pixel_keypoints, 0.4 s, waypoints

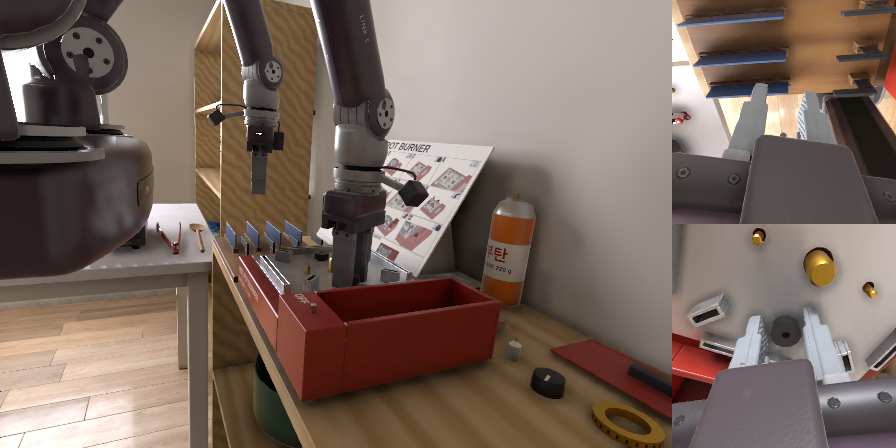R 20 74 553, -7 97 22, 52 -15 84, 34. L -159 -76 804, -8 97 22, 16 23 -96, 30. Base. Camera 262, 7 -97 -22

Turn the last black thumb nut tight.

R520451498506582508519570492 L425355500422446500423441500 B500500500
